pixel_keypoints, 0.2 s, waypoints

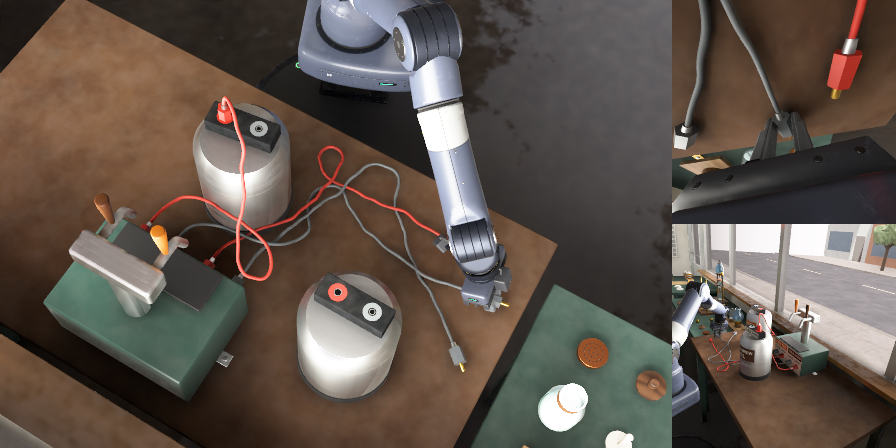R 290 139 1677, 29 51 81, 37 -84 40, 22. Camera 1590, 3 -41 -91

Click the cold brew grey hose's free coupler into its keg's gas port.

R644565501651617503655604498
